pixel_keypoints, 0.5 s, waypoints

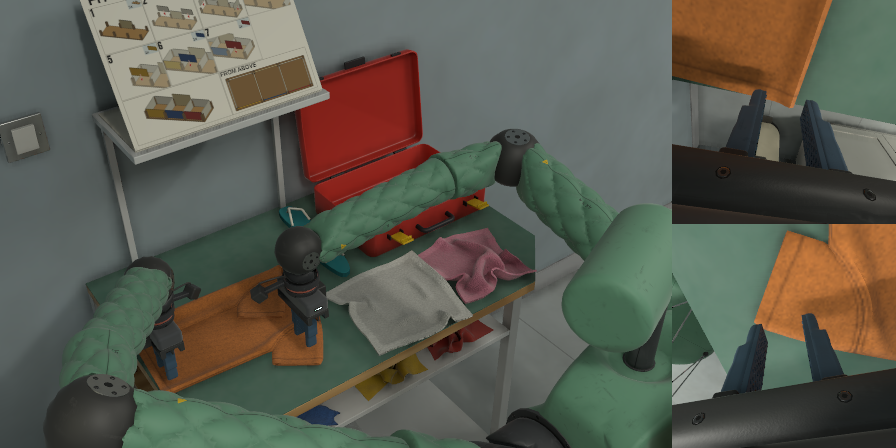R -61 217 1620, 3 81 58, -56 -47 68, 32. L -321 270 1564, 3 82 58, 56 46 -69, 32. Camera 1978, -3 -81 -58

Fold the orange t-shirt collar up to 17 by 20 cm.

R468620516 L324668515339747516330726513
